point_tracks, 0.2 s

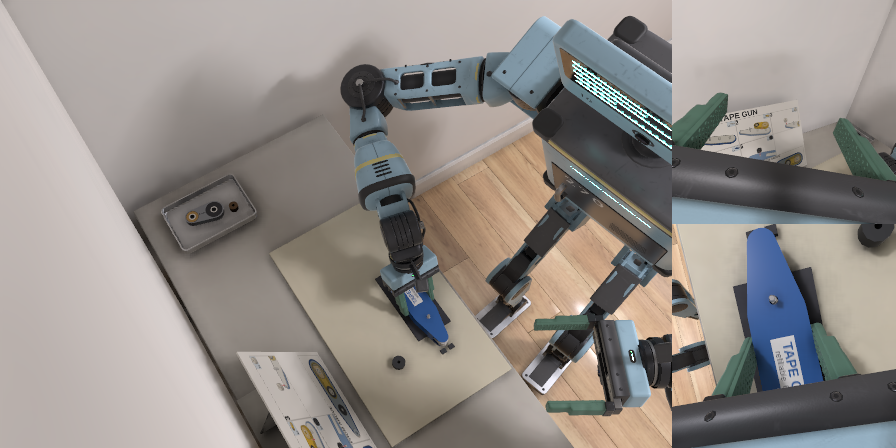R 173 166 1500, 22 73 65, -85 47 -23, 55. L 298 196 979, -100 3 8, 2 -83 55, 110. Base. Camera 1444, -2 -46 -89
0: (407.0, 261.8, 1.423)
1: (430.2, 292.1, 1.509)
2: (401.3, 309.4, 1.492)
10: (636.8, 361.9, 0.970)
11: (541.5, 320.8, 1.015)
12: (555.4, 408.8, 0.943)
base: (0.000, 0.000, 0.000)

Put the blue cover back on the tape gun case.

0: (407.0, 261.8, 1.423)
1: (432.7, 290.6, 1.511)
2: (398.8, 310.9, 1.490)
10: (636.6, 362.0, 0.970)
11: (541.3, 320.8, 1.015)
12: (555.3, 408.9, 0.943)
